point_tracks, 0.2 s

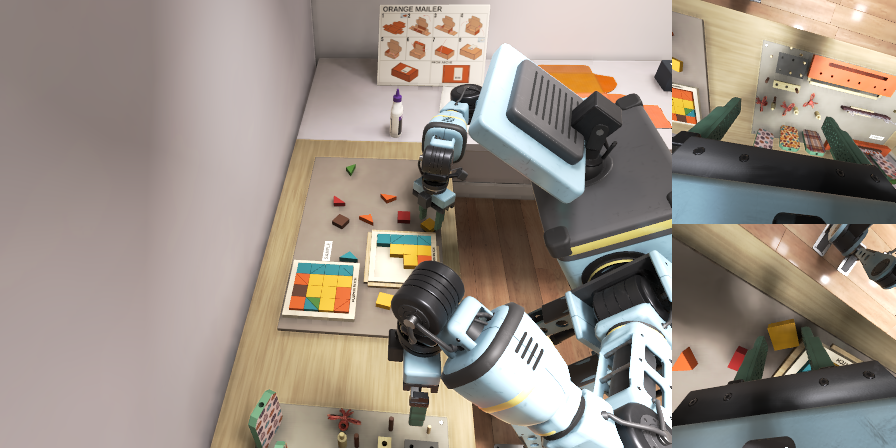R 266 -11 1397, 4 72 70, 62 53 -58, 47. L 122 238 756, 4 71 70, -11 70 -70, 110. Base. Camera 1831, -4 -71 -70
0: (433.5, 186.4, 1.313)
1: (420.9, 212.9, 1.416)
2: (438.3, 225.4, 1.377)
10: (421.2, 336.4, 0.671)
11: (415.3, 421.5, 0.710)
12: (414.7, 342.2, 0.802)
base: (0.000, 0.000, 0.000)

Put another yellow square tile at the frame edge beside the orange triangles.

0: (433.2, 187.5, 1.316)
1: (420.7, 213.8, 1.419)
2: (438.0, 226.4, 1.380)
